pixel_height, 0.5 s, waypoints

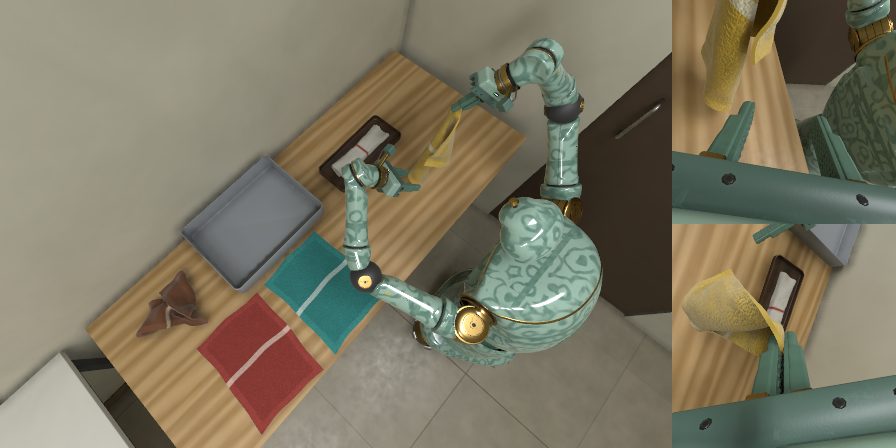R 312 758 596, -61 79 4, -79 -61 4, 3. L 206 925 464, 81 56 19, 39 -26 -88, 56. Base. Camera 1180, -2 94 33, 100 2 0

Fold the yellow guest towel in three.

R453111422501482505497 L413166285511502477503 B500500500
